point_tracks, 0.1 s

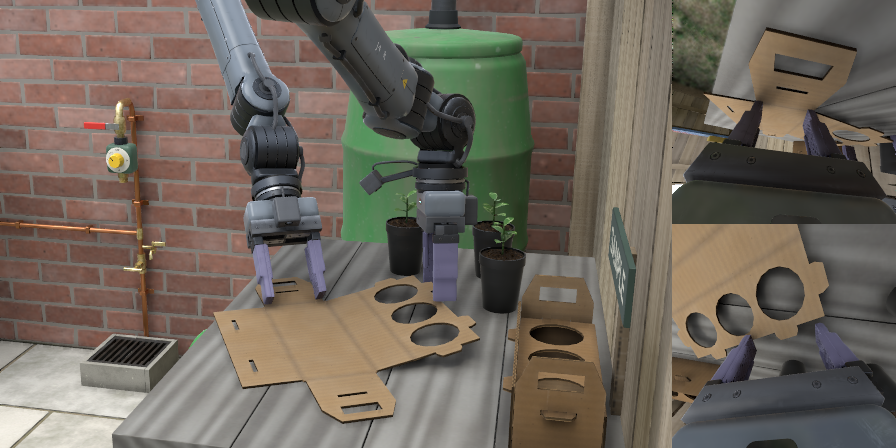R 133 77 1167, 1 99 13, -3 -13 99, 84. L -55 86 1182, 18 90 -39, 96 -8 26, 58. Base. Camera 439, 0 -96 -28
0: (439.1, 190.4, 1.152)
1: (444.3, 291.2, 1.116)
2: (432.6, 275.5, 1.219)
10: (278.5, 206.6, 1.229)
11: (321.6, 286.0, 1.192)
12: (263.5, 291.7, 1.171)
base: (0.000, 0.000, 0.000)

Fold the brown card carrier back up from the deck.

0: (436.4, 190.6, 1.151)
1: (441.7, 291.5, 1.115)
2: (430.1, 275.8, 1.217)
10: (278.5, 211.9, 1.232)
11: (321.4, 291.8, 1.198)
12: (263.6, 297.7, 1.177)
